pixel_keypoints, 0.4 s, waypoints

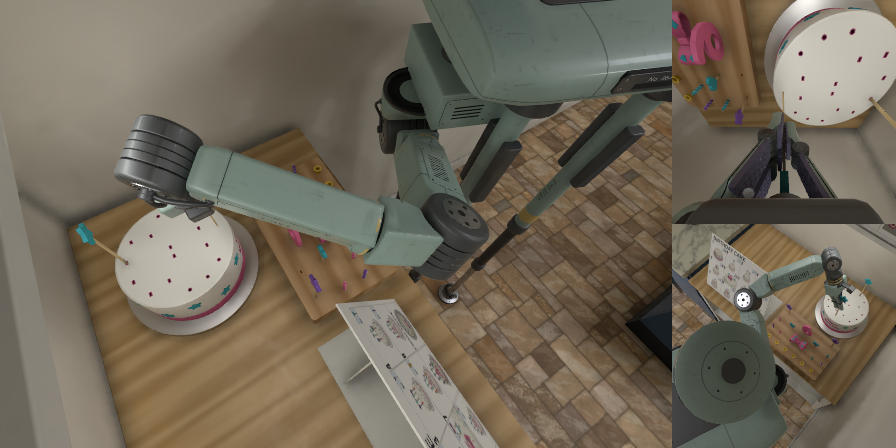R -234 -37 589, -22 12 97, -85 46 -25, 1. Base. Camera 1591, 1 -47 -88

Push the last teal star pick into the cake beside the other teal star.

R241536405284539424274546425
